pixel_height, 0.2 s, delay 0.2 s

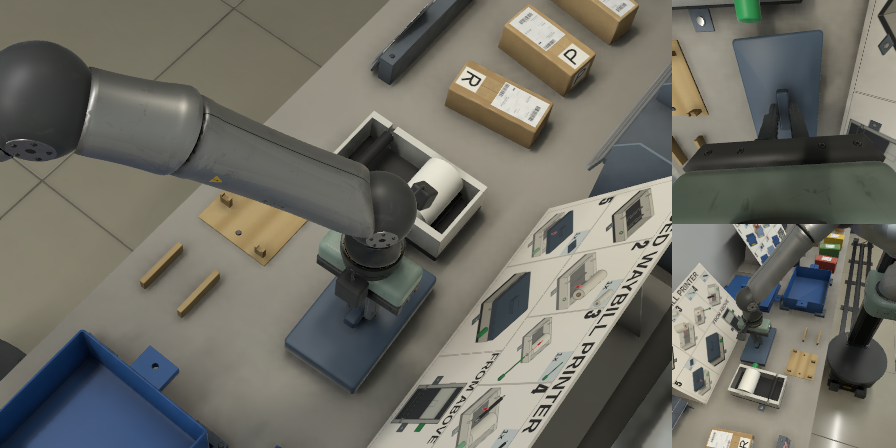R 93 1202 565, 0 100 0, 81 0 -58, 15. Base. Camera 1245, 4 87 49, 100 -5 0

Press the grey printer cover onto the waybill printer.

R363295060500514501485
